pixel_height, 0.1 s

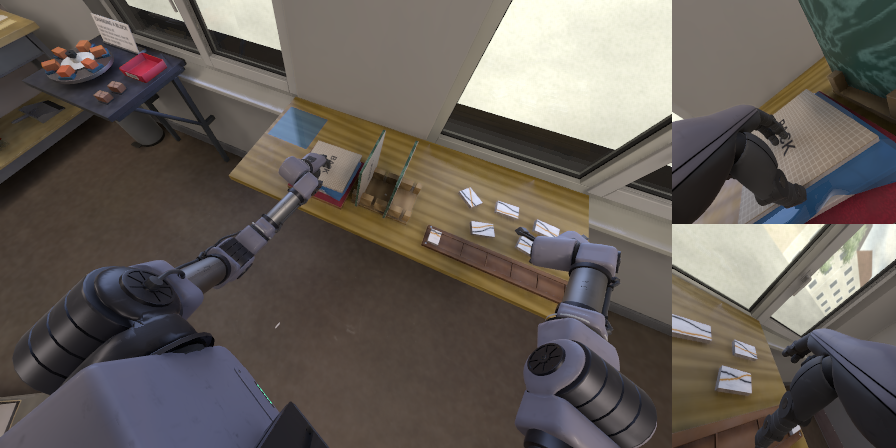R 652 647 213, 36 93 -1, 85 -32 41, 96, tips 15 -12 123, 26 105 124, 5 106 125, -16 106 122, -40 102 103. L -60 740 568, 8 98 17, -43 19 -88, 70, tips 16 -7 125, 25 -92 125, 5 -91 125, -11 -40 66, -27 -38 59. Base. Camera 797, 0 91 42, 100 0 0

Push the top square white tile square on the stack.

R551250150 L320173057500500500499t500499500i500500500m500500500r500500500l500500500 B500500500
